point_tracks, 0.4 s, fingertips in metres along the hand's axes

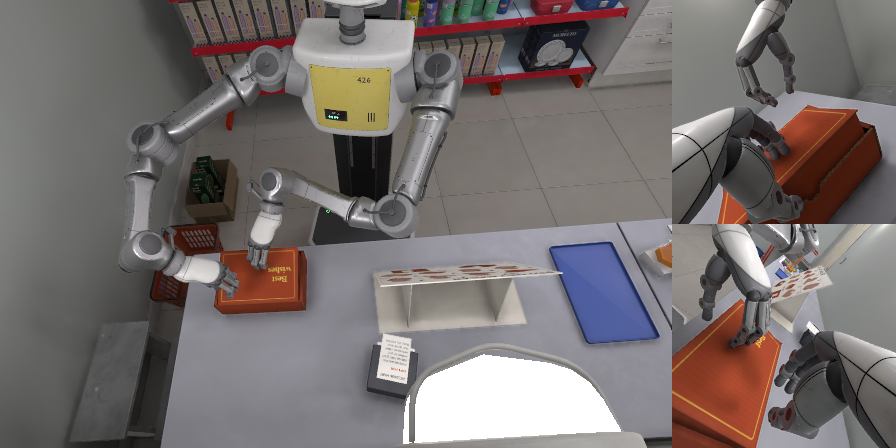R -308 171 1011, 15 61 78, 98 -1 -18, 26, tips 15 30 134, 25 72 135, 6 71 135, -11 72 132. L -222 88 1106, -6 64 77, 29 -72 63, 54, tips 13 -16 134, 25 -85 135, 7 -88 135, -11 -87 131. Base. Camera 1886, -7 -52 -85
0: (204.0, 262.3, 0.918)
1: (214.9, 285.2, 1.016)
2: (230.4, 285.7, 1.007)
3 thumb: (0.015, 0.030, 0.134)
4 index: (0.025, 0.072, 0.135)
5 middle: (0.006, 0.071, 0.135)
6 ring: (-0.011, 0.072, 0.132)
10: (257.0, 227.1, 1.014)
11: (266.0, 243.1, 1.129)
12: (255.7, 262.2, 1.083)
13 thumb: (0.013, -0.016, 0.134)
14 index: (0.025, -0.085, 0.135)
15 middle: (0.007, -0.088, 0.135)
16 ring: (-0.011, -0.087, 0.131)
base: (0.000, 0.000, 0.000)

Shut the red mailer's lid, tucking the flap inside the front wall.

0: (188.7, 260.5, 0.906)
1: (201.0, 283.8, 1.004)
2: (216.7, 284.3, 0.996)
10: (251.9, 237.3, 1.021)
11: (267.4, 244.5, 1.142)
12: (258.0, 265.8, 1.109)
14 index: (0.025, -0.086, 0.135)
15 middle: (0.006, -0.084, 0.135)
